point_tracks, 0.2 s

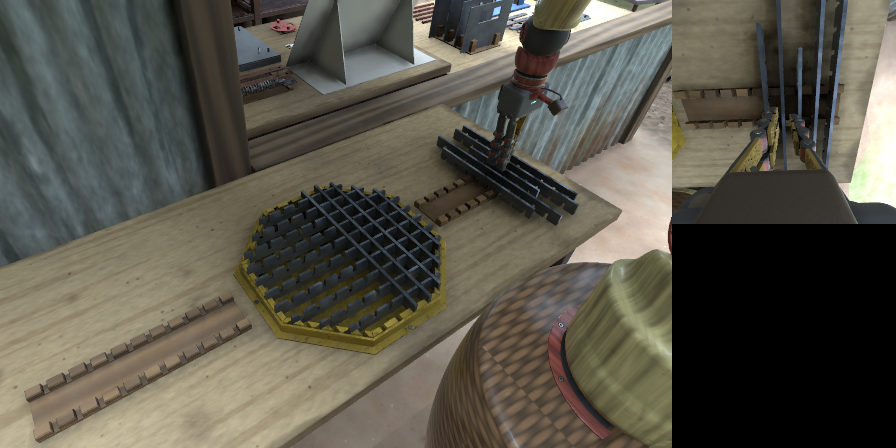R 379 -152 1017, -3 72 69, 81 -39 44, 18. Base. Camera 662, 3 -72 -69
0: (517.4, 109.0, 0.934)
1: (495.6, 159.0, 1.009)
2: (506.5, 153.7, 1.025)
base: (0.000, 0.000, 0.000)

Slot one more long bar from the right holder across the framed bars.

0: (511.3, 118.7, 0.955)
1: (490.2, 166.8, 1.030)
2: (500.9, 161.4, 1.047)
